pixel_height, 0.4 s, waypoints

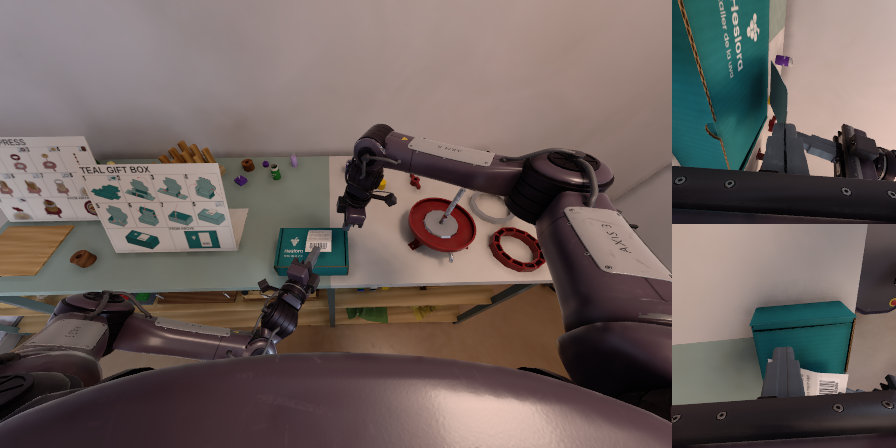R 32 558 390, -18 98 -1, 1 0 -100, 0. L -58 577 313, 34 17 93, 0 -98 18, 0. Base. Head 0 54. Camera 700, 0 81 58, 100 0 0

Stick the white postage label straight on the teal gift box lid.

R340226139500500500501 L315251117500500500499 B500500500 E499500
